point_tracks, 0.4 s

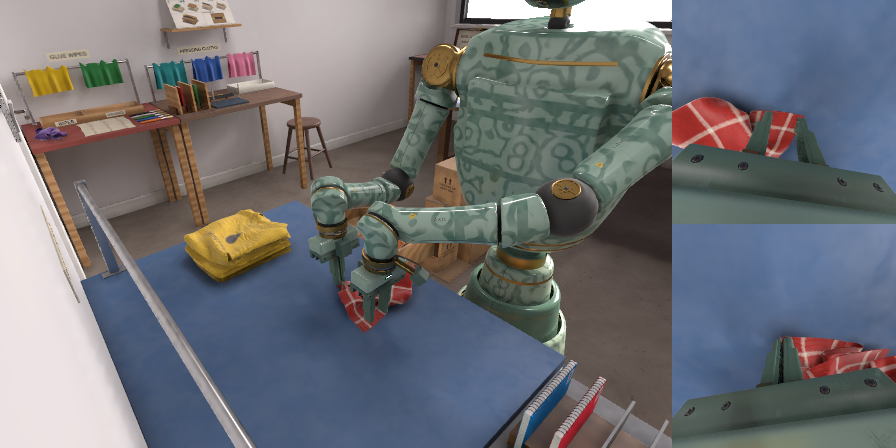R 7 129 957, 11 90 42, 79 -33 52, 2. L 84 180 832, 0 85 53, -75 35 -56, 31. Base. Camera 1376, -4 -87 -50
0: (332.3, 232.3, 0.907)
1: (334.2, 279.1, 0.951)
2: (341.5, 275.3, 0.963)
10: (378.5, 264.1, 0.768)
11: (366.5, 315.7, 0.818)
12: (383.6, 304.1, 0.846)
base: (0.000, 0.000, 0.000)

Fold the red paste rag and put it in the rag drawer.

0: (332.2, 232.4, 0.907)
1: (334.5, 278.9, 0.952)
2: (341.0, 275.5, 0.962)
10: (373.4, 273.7, 0.781)
11: (361.9, 323.9, 0.831)
12: (378.9, 312.2, 0.859)
